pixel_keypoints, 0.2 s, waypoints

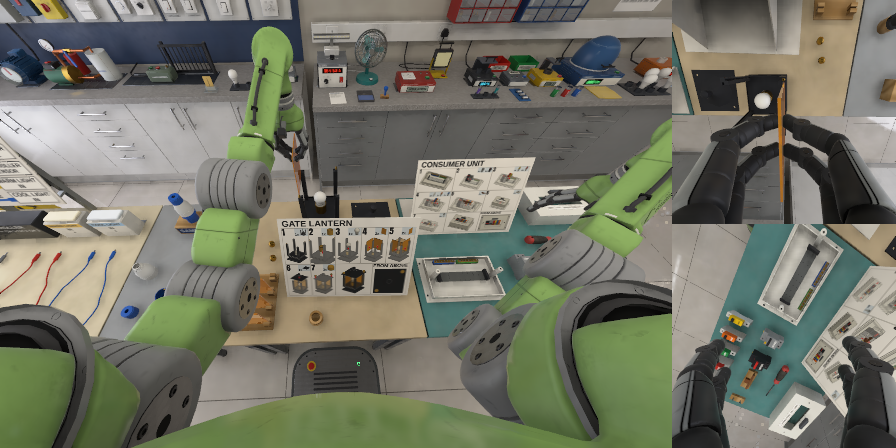R 587 0 578, 0 55 83, -55 -70 46, 126, tips 18 -74 147, 18 74 147, -18 74 147, -18 -74 147. L -129 -211 676, 2 56 83, -100 2 1, 0, tips 18 4 145, 18 -10 144, -18 -9 144, -18 5 142. Base. Head -2 56. Camera 798, 0 -55 -83

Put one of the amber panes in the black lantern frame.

R772452500i500500500m500500500r500500500 L449340506t500487493i500515493m500513494r500487493 B500500500
